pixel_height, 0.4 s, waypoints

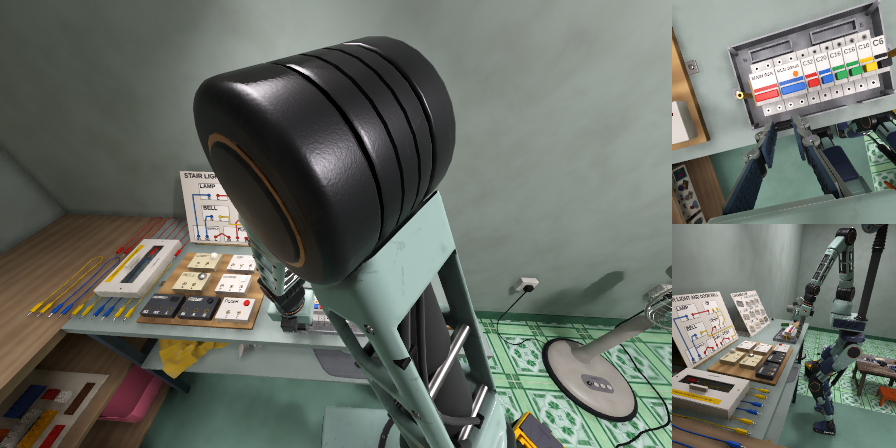R -100 631 300, 1 98 18, 100 1 -6, 27. Base. Camera 696, 0 65 76, 100 0 0

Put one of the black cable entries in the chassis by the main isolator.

R300324061500500500489 B500500500
